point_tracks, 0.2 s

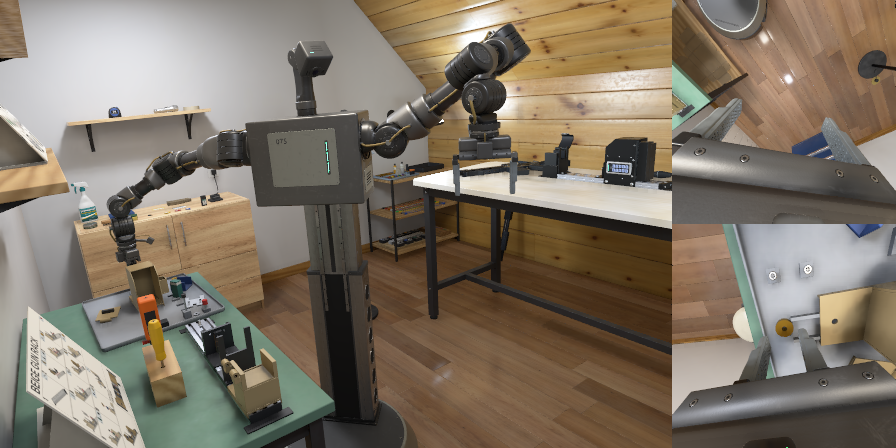R -782 207 1807, 9 96 27, 63 15 -76, 39. L 345 -81 1083, 9 96 27, 96 -2 -27, 110. Base. Camera 1527, -9 -96 -27
0: (127.0, 247.2, 1.775)
1: (131.3, 274.6, 1.829)
2: (135.8, 278.3, 1.785)
10: (483.2, 136.2, 1.050)
11: (513.4, 187.2, 1.065)
12: (454.7, 189.3, 1.100)
base: (0.000, 0.000, 0.000)

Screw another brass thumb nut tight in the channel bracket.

0: (126.8, 247.8, 1.774)
1: (132.9, 274.8, 1.832)
2: (133.8, 279.4, 1.781)
10: (483.3, 136.3, 1.050)
11: (513.5, 187.3, 1.065)
12: (454.8, 189.4, 1.100)
